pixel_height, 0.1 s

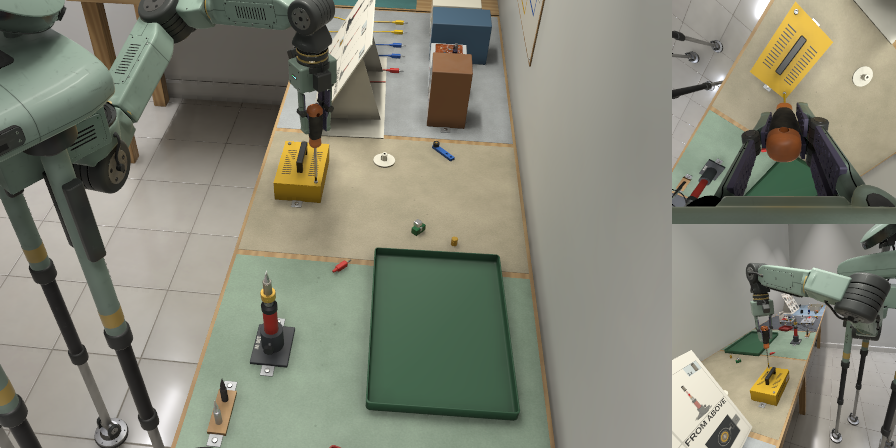R -44 822 1221, 0 100 0, 85 0 53, 31. Base. Camera 1038, 0 67 74, 100 0 0

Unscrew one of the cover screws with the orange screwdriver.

R313122212500499500469 B500500500
